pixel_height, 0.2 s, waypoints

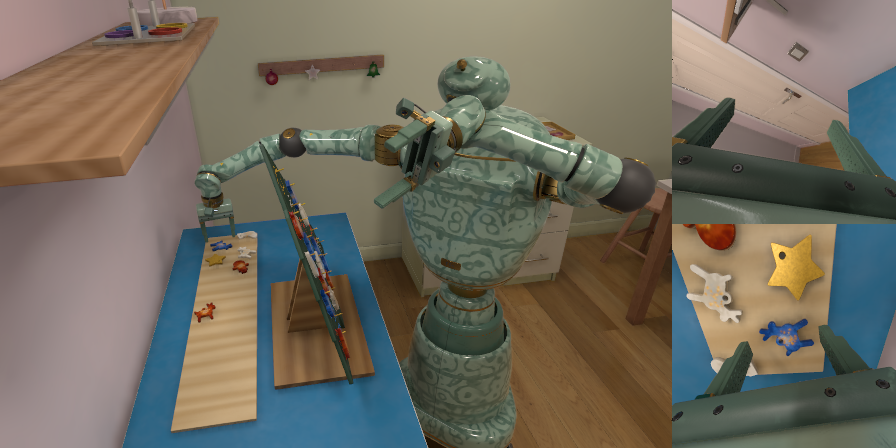R -424 800 1366, 0 100 0, -95 0 -30, 79. L 70 300 684, -72 16 -68, -11 94 33, 110. Base. Camera 862, -2 49 87, 100 4 0

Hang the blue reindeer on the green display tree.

R220240042502499500500 L388173562500500500501 B500501500
